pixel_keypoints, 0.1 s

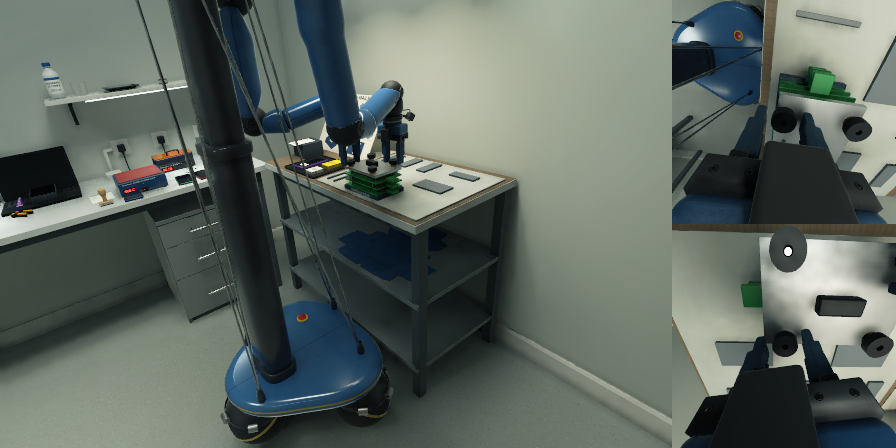R 201 -227 1307, 10 89 44, -73 -23 64, 46. L 52 -232 1352, 9 89 44, 83 -32 46, 46. Base. Camera 1296, -10 -89 -44

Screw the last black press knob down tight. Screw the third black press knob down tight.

R555352501564405501548401501 L511355501521401501506408501 B500500500
